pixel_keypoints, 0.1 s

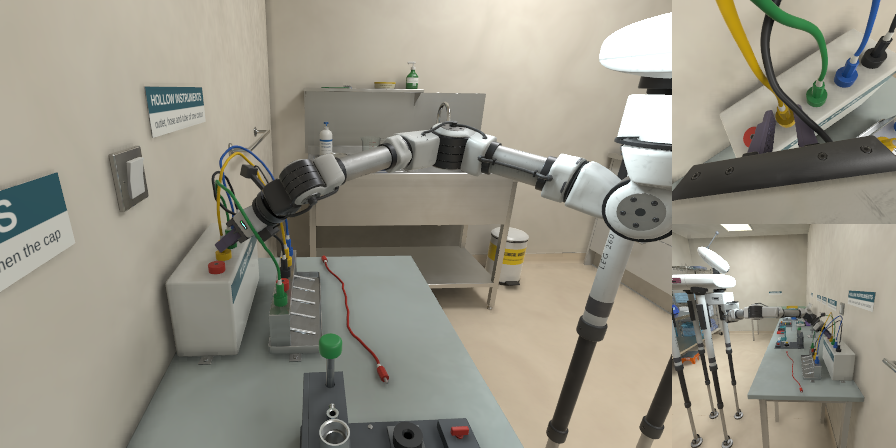R -222 37 750, -73 50 47, 35 -32 88, 26. Base. Camera 1325, 1 -94 -35

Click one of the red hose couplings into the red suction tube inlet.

R445465472399520469412508472 B500500500
